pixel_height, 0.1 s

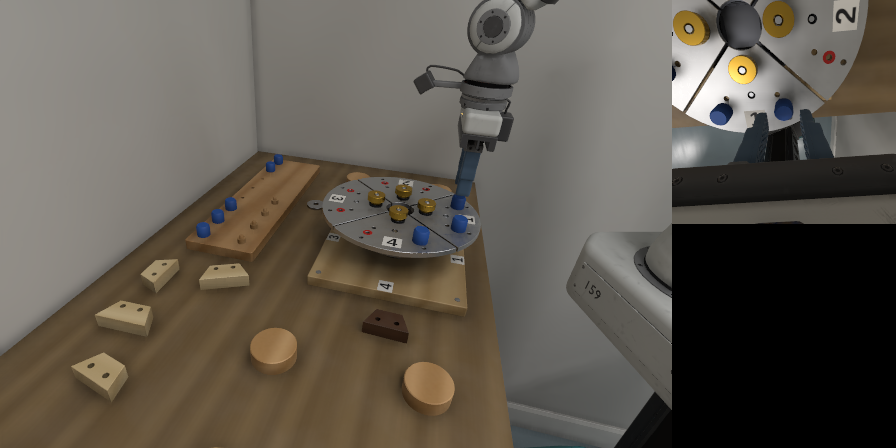R 217 248 570, 0 100 0, 24 0 97, 32. Base. Camera 388, 3 51 86, 100 -6 0

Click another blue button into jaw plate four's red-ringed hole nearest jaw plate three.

R463178145500500500500 B500500500
